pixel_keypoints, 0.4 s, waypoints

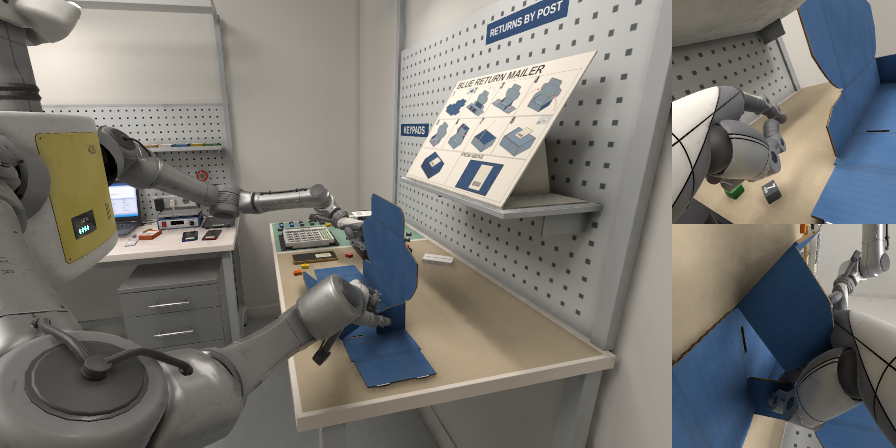R 99 196 711, 75 46 47, -36 -31 88, 0, tips 17 43 133, 18 56 136, 7 49 67, -11 47 60. L 88 100 1046, 25 94 -24, -75 34 57, 0, tips 27 -86 102, 31 -119 131, 5 -43 71, -11 -41 63. Base. Camera 425, -2 -96 -28

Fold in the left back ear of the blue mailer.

R503616502549652501544643501t503527487i506469483m500500500r500499500 L516497508526553515529550511t500500500i500500501m500500499r500500501 B500500500
